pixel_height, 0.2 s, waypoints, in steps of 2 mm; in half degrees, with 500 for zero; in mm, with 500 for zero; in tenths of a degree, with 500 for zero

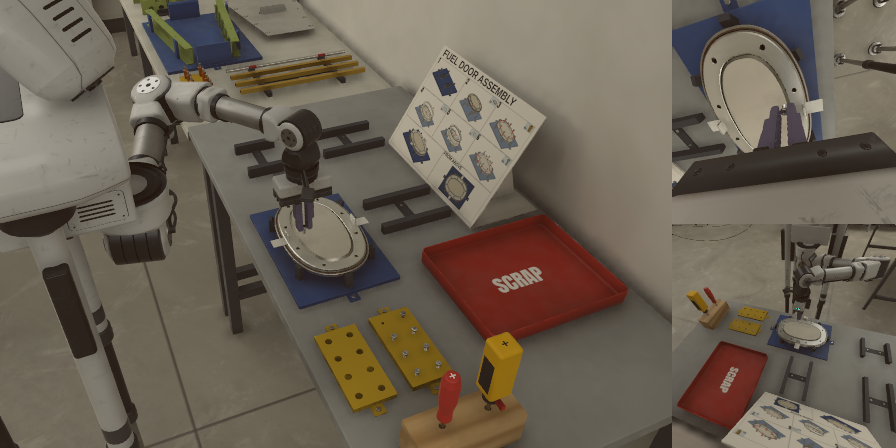R -60 835 1062, 1 100 0, -92 1 -39, 10. Base. Camera 1788, 1 62 79, 100 -1 0

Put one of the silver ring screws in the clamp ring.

R289213475500500501496 B500500500
